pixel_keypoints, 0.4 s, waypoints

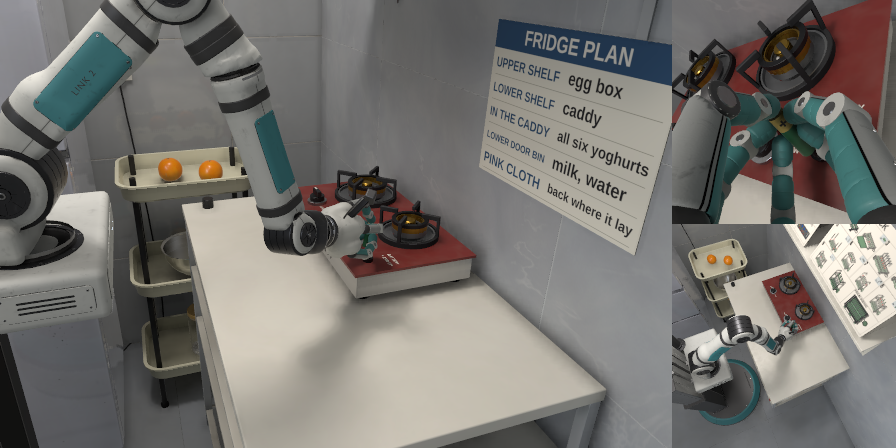R 65 10 1120, 56 -2 83, -21 97 16, 23, tips 0 -19 145, 12 -3 145, 12 14 145, -14 16 145, -13 -4 146. Base. Camera 626, 2 -91 -42

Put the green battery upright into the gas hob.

R497515503531502504529521502t500502499i490498495m494501499r506500499l511498494 B500500500
